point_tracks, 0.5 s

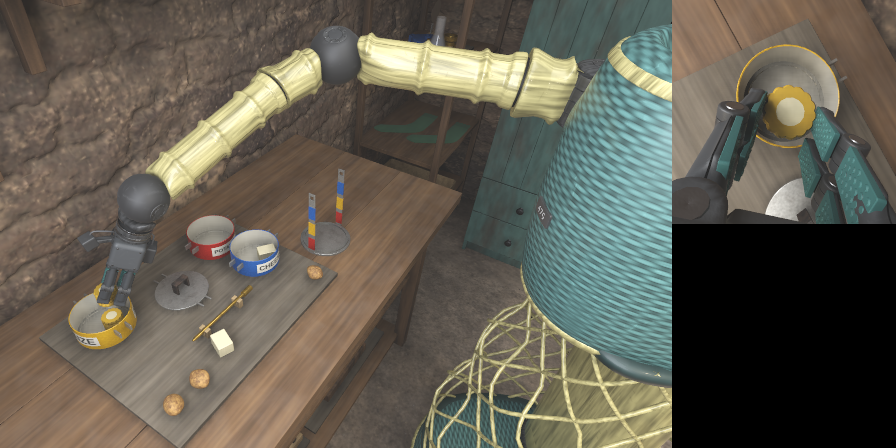R -445 128 910, -46 75 47, -23 -62 75, 41. Base. Camera 824, 4 -77 -63
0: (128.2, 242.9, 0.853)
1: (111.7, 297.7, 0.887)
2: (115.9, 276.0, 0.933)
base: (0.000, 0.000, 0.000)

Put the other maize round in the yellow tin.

0: (98.6, 250.5, 0.855)
1: (82.9, 303.8, 0.890)
2: (88.2, 283.3, 0.933)
